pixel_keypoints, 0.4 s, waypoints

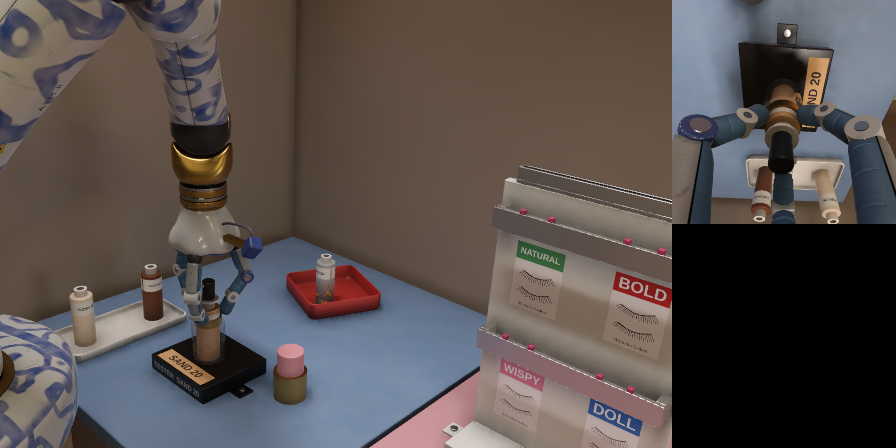R -175 113 932, -4 93 36, -94 9 -33, 28, tips 0 -24 146, 19 10 146, -18 10 144. Base. Camera 543, 4 -93 -35

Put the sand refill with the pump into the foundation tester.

R369485494397604498345614491t500489500i510506501m488508502 B500500500
